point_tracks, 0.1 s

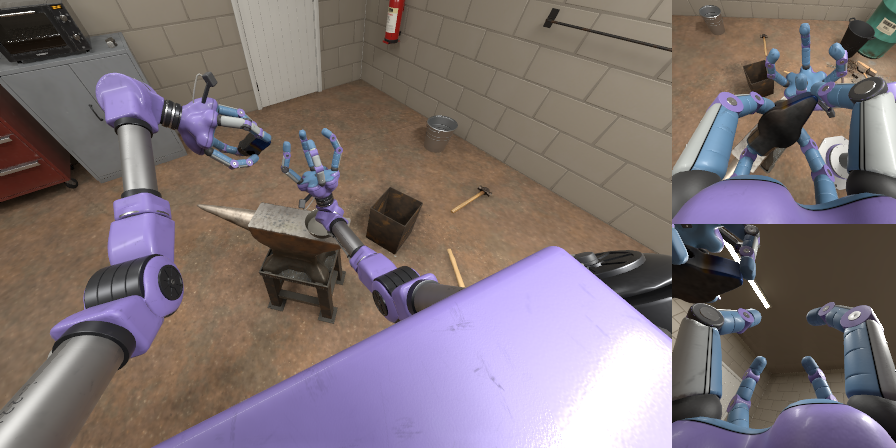R -83 -235 708, -23 -77 -60, 93 -35 11, 93, tips 0 -57 179, 56 0 179, 0 56 179, -56 0 179. L -225 -219 689, 75 14 64, 65 -8 -75, 107, tips 0 63 178, 31 -1 177, 0 -64 178, -35 -2 177. Camera 823, 0 -62 -79
0: (317.3, 177.3, 0.779)
1: (287.0, 146.4, 0.702)
2: (324.6, 133.7, 0.714)
3: (0.000, -0.057, 0.179)
4: (0.056, 0.000, 0.179)
5: (0.000, 0.056, 0.179)
6: (-0.056, 0.000, 0.179)
10: (206.4, 127.1, 0.612)
11: (263.7, 136.0, 0.641)
12: (244.7, 150.8, 0.737)
13: (0.000, 0.063, 0.178)
14: (0.031, -0.001, 0.177)
15: (0.000, -0.064, 0.178)
16: (-0.035, -0.002, 0.177)

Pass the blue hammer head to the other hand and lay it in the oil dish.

0: (316.4, 181.2, 0.783)
1: (279.1, 159.5, 0.715)
2: (312.7, 138.3, 0.708)
4: (0.057, 0.000, 0.179)
6: (-0.057, 0.000, 0.179)
10: (213.5, 124.1, 0.616)
11: (268.2, 136.2, 0.642)
12: (252.8, 150.1, 0.731)
13: (0.000, 0.040, 0.173)
14: (0.020, 0.003, 0.172)
15: (-0.006, -0.024, 0.164)
16: (-0.007, -0.006, 0.163)
